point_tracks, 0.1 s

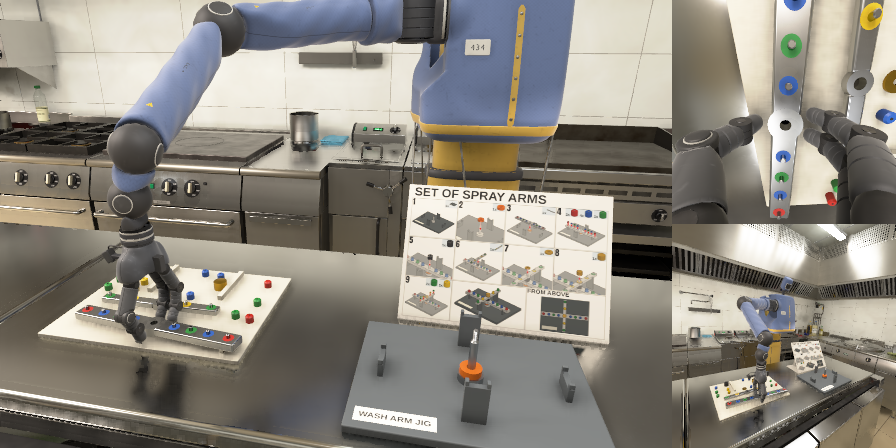R -371 199 960, 3 93 35, 34 -34 88, 55, tips 0 -40 176, 15 38 178, -15 38 178. Base. Camera 565, 0 -93 -36
0: (142.4, 267.8, 0.917)
1: (139.4, 331.0, 0.927)
2: (164.6, 311.6, 0.993)
3: (0.000, -0.040, 0.176)
4: (0.015, 0.038, 0.178)
5: (-0.015, 0.038, 0.178)
base: (0.000, 0.000, 0.000)

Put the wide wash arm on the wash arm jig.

0: (142.4, 267.7, 0.917)
1: (140.4, 330.2, 0.929)
2: (163.6, 312.2, 0.990)
3: (0.000, -0.036, 0.176)
4: (0.015, 0.033, 0.178)
5: (-0.015, 0.034, 0.178)
